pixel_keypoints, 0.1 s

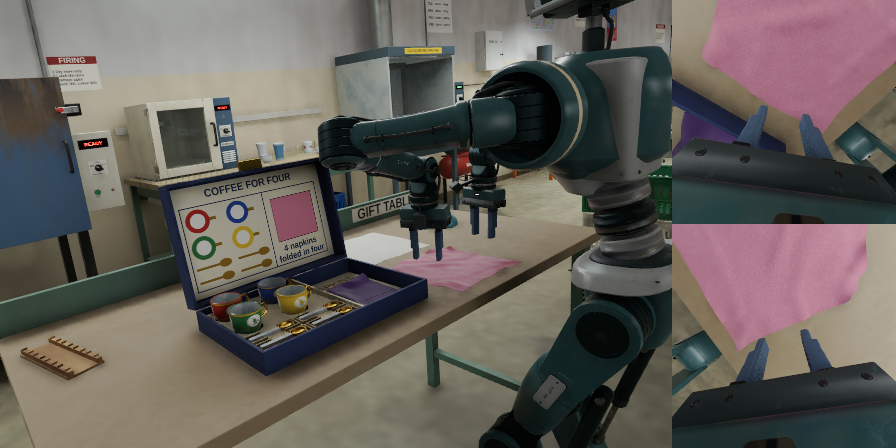R 400 21 1329, 6 97 23, -52 -16 84, 46. L 223 74 1188, 11 95 27, 89 3 -46, 46. Base. Camera 449, -10 -97 -24

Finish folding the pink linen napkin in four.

R642445507652513507632507505 L583473506598546502574542510 B500500500
